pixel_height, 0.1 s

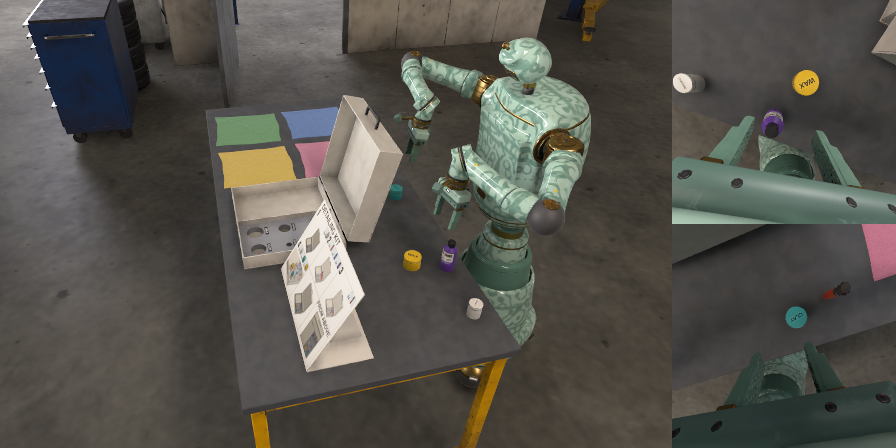R 294 948 1649, -17 98 -2, -15 0 99, 49. L 354 945 1251, -13 99 -5, -40 -1 92, 70. Base. Camera 1160, 1 61 79, 100 -1 0

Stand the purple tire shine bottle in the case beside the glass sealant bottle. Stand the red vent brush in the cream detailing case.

R410154211500500500500 L444218214500500500500 B508474507
